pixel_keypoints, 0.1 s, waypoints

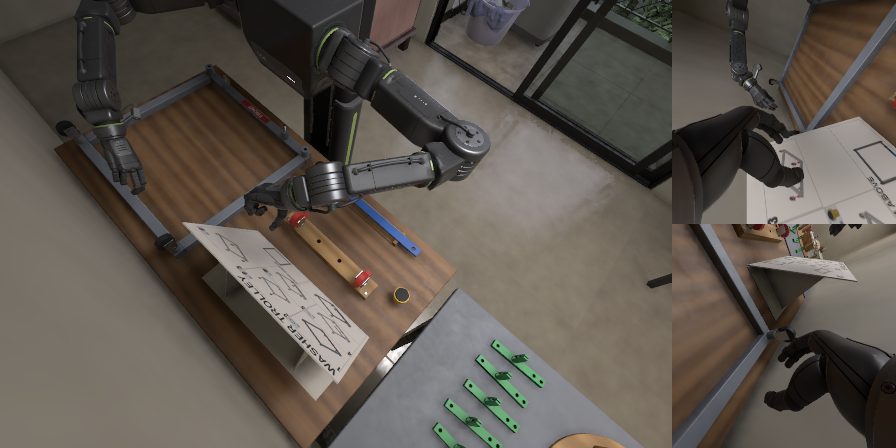R -511 -102 824, -37 67 65, 71 65 -26, 43, tips 13 12 104, 20 67 105, 5 67 105, -8 33 55, -18 33 50. L -154 -12 703, -41 68 61, 76 62 -18, 43, tips 13 -12 104, 20 -67 105, 5 -67 105, -8 -34 55, -18 -33 51. Base. Camera 1671, 8 -45 -89

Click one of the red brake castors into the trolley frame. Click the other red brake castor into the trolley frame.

R293378501287425502302450499t499500500i500500500m500499500r500500500l501500500 L443424500437505499414474501t500500500i500500500m500500500r500500500l500500500 B495507500
